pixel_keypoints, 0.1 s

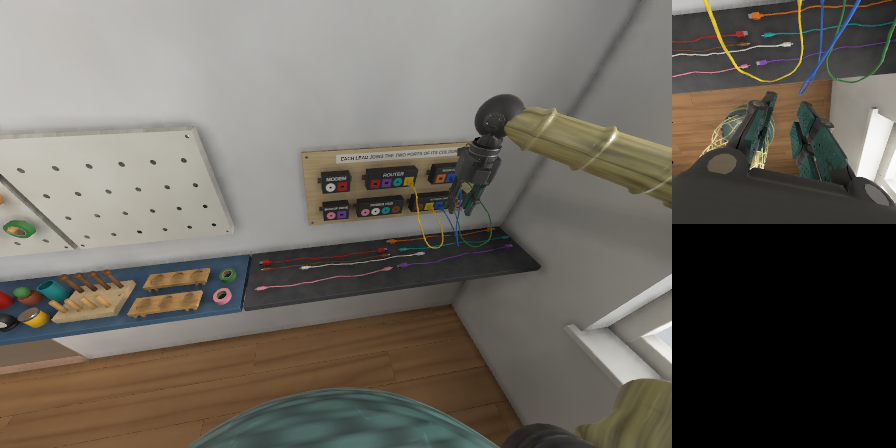R 349 -54 631, 1 76 66, 97 14 -18, 30. Base. Camera 1433, 0 -76 -65

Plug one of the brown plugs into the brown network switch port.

R622434514599487515616492507
